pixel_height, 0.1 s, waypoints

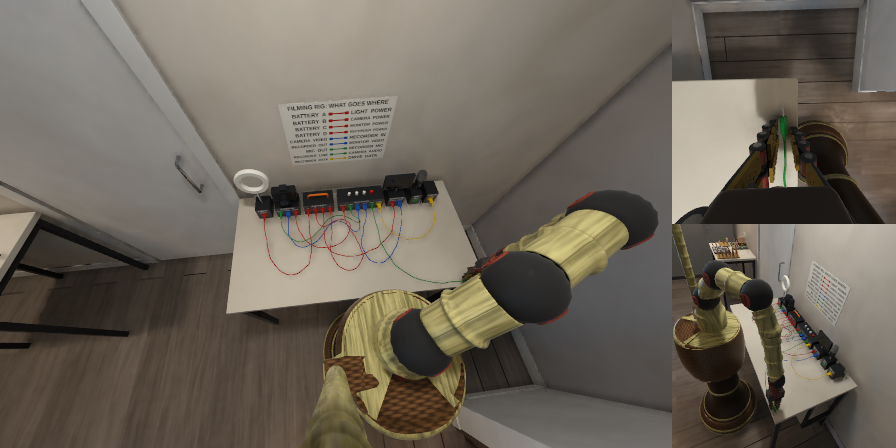R 618 1032 276, 2 100 1, 13 0 -99, 18. Base. Head -6 61. Camera 1052, 0 88 48, 100 0 0

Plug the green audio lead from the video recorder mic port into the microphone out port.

R469278019500500500492 E497500
